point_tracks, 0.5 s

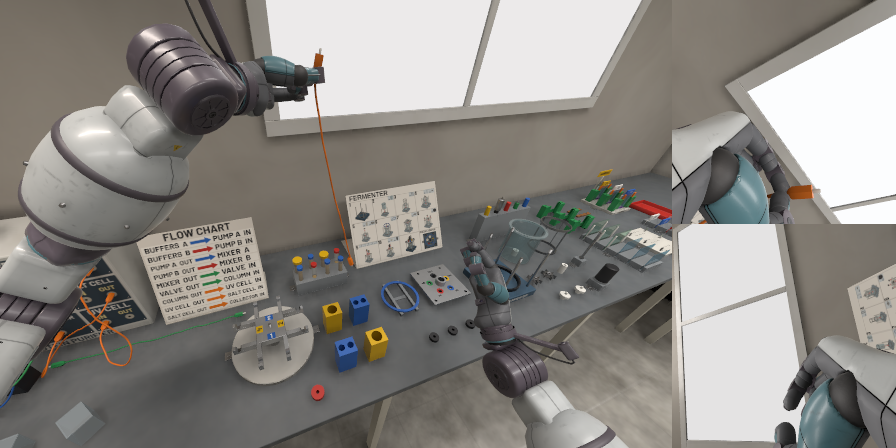R 284 53 520, -57 -78 -26, 31 -50 81, 6, tips 24 39 133, 26 78 135, 8 54 93. L -30 -268 456, 88 -28 39, 46 25 -85, 0, tips 24 -48 133, 28 -64 136, 9 -54 88. Base. Camera 1536, 0 -82 -58
0: (492.3, 288.3, 0.551)
1: (470.2, 251.6, 0.509)
2: (468.7, 244.4, 0.531)
3: (0.024, 0.039, 0.133)
4: (0.026, 0.078, 0.135)
5: (0.008, 0.054, 0.093)
10: (253.5, 81.9, 0.409)
11: (321.1, 76.8, 0.447)
12: (316.7, 79.6, 0.464)
13: (0.024, -0.048, 0.133)
14: (0.028, -0.064, 0.136)
15: (0.009, -0.054, 0.088)
base: (0.000, 0.000, 0.000)

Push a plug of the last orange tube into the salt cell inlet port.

4: (0.027, 0.078, 0.135)
10: (253.6, 81.9, 0.409)
11: (321.2, 76.8, 0.447)
12: (316.7, 79.6, 0.464)
13: (0.025, -0.052, 0.131)
14: (0.029, -0.059, 0.133)
15: (0.009, -0.054, 0.087)
